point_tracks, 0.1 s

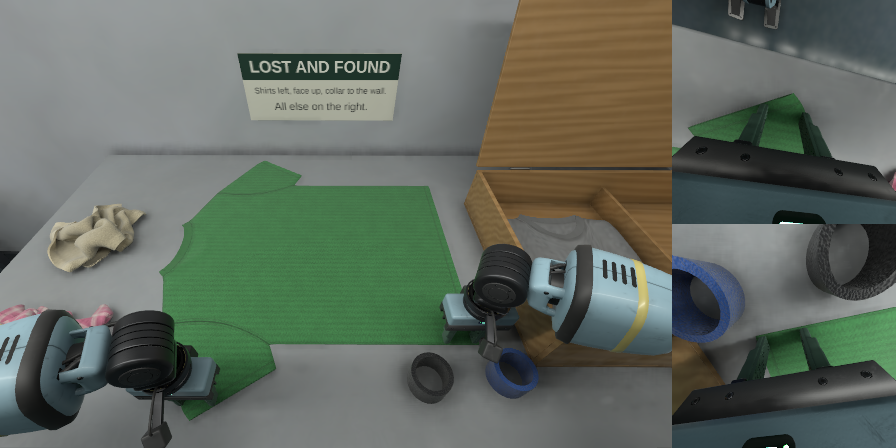R 245 219 606, 0 69 72, -100 0 -1, 44. L -242 300 535, -1 70 72, -100 -1 0, 44. Base. Head 0 46. Camera 608, 0 -70 -72
0: (481.1, 304.3, 0.519)
1: (476.3, 335.1, 0.606)
2: (443.6, 335.2, 0.606)
10: (168.7, 372.1, 0.449)
11: (176.3, 396.5, 0.535)
12: (213.6, 396.6, 0.535)
base: (0.000, 0.000, 0.000)
head: (-0.001, 0.800)

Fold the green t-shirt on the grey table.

0: (480.3, 303.8, 0.522)
1: (475.6, 334.6, 0.609)
2: (443.1, 334.6, 0.609)
10: (169.2, 372.6, 0.451)
11: (176.6, 396.9, 0.536)
12: (213.9, 397.0, 0.537)
head: (-0.001, 0.799)
